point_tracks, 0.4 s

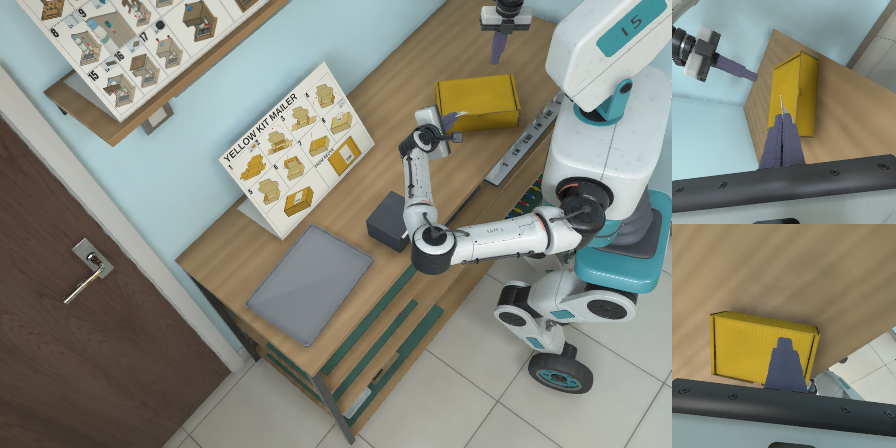R 463 -482 1734, 2 55 84, 100 0 -2, 0. L 312 -287 1601, 49 -41 77, 33 90 27, 0. Base. Camera 1400, -15 -54 -83
0: (502.8, 23.8, 1.633)
1: (490.3, 57.8, 1.734)
2: (497.2, 57.8, 1.734)
10: (434.9, 129.4, 1.508)
11: (452.0, 120.1, 1.604)
12: (449.9, 113.0, 1.598)
base: (0.000, 0.000, 0.000)

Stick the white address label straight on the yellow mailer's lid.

0: (502.8, 23.6, 1.633)
1: (490.3, 57.7, 1.734)
2: (497.2, 57.7, 1.733)
10: (444.8, 93.5, 1.571)
11: (467.6, 89.4, 1.656)
12: (466.8, 82.1, 1.650)
